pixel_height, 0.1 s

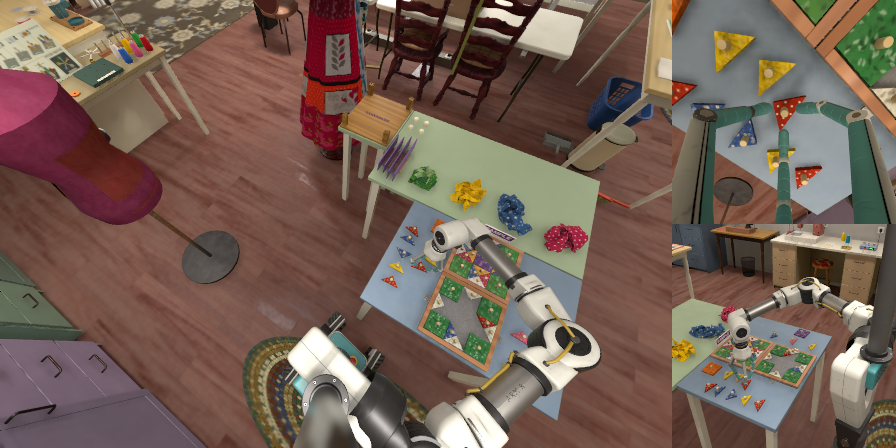R 351 994 318, 0 100 0, -34 0 -94, 38, tips 0 -26 200, 22 13 200, -22 12 199. Base. Camera 1035, -1 89 45, 100 1 0

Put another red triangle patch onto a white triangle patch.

R421264028500500500486t500510500i492495500m507497501 B500500500
